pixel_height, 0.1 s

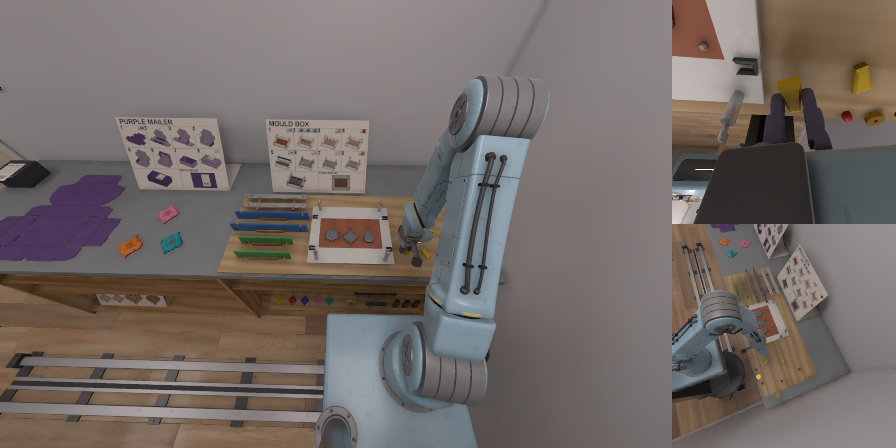R 234 682 394, 0 100 0, 96 0 27, 18. Base. Head 1 54. Camera 742, 0 80 59, 100 0 0

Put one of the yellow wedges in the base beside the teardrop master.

R391236073500510500494 B500500500
